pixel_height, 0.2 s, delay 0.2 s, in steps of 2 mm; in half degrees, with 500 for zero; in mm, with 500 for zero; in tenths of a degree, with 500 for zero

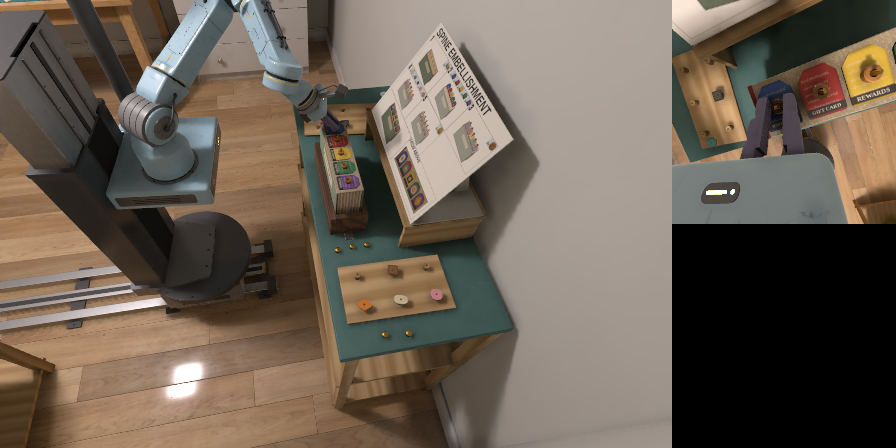R 20 690 776, 64 76 0, 1 0 -100, 15. Base. Camera 1670, 3 83 55, 100 -4 0

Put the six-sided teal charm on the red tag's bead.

R333124491500500500515 B500500500
